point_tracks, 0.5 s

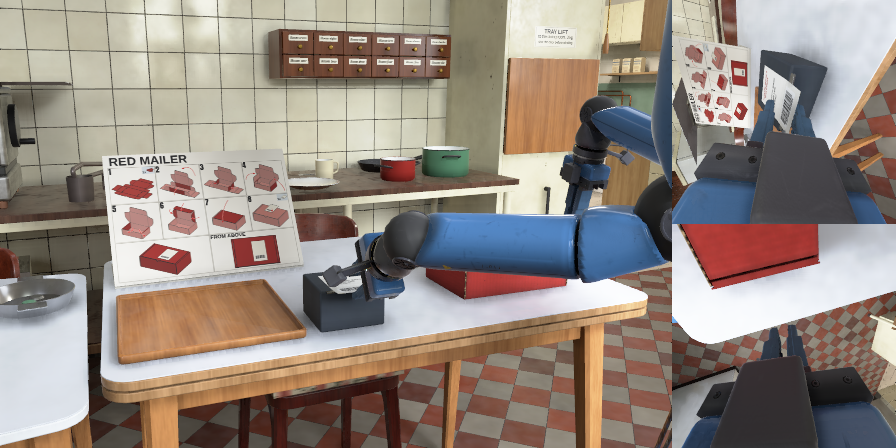R 529 -24 1334, -7 91 41, -32 -41 86, 13. L 40 98 1004, -27 34 90, 18 94 -31, 28. Base. Camera 1165, 0 -98 -22
0: (586.4, 160.6, 1.285)
1: (578.4, 215.1, 1.320)
2: (568.6, 209.3, 1.348)
10: (383.5, 261.1, 0.896)
11: (361.8, 295.7, 0.997)
12: (356.4, 268.0, 1.011)
base: (0.000, 0.000, 0.000)

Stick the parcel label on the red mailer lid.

0: (586.5, 160.6, 1.285)
1: (578.5, 215.1, 1.320)
2: (568.8, 209.3, 1.348)
10: (383.4, 261.1, 0.896)
11: (360.1, 287.5, 1.001)
12: (357.8, 275.9, 1.007)
